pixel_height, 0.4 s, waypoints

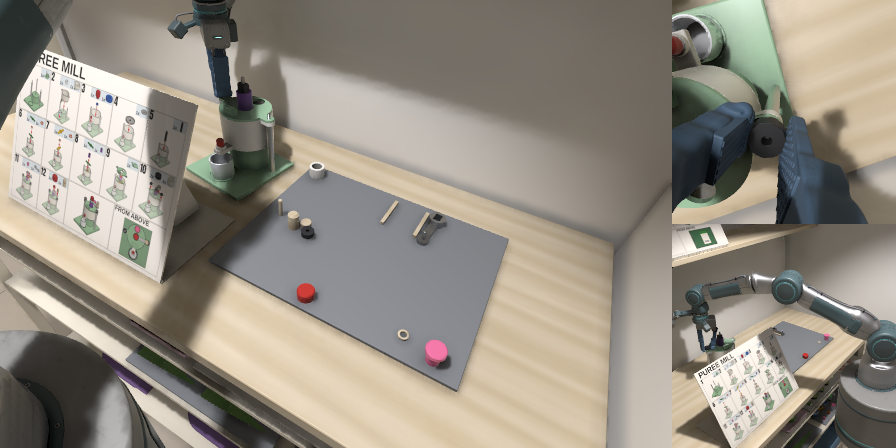R -229 386 843, 0 100 0, -36 0 93, 22. Base. Camera 546, 4 68 73, 100 -6 0

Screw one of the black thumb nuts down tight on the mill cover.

R220087161500500500515 B500500500
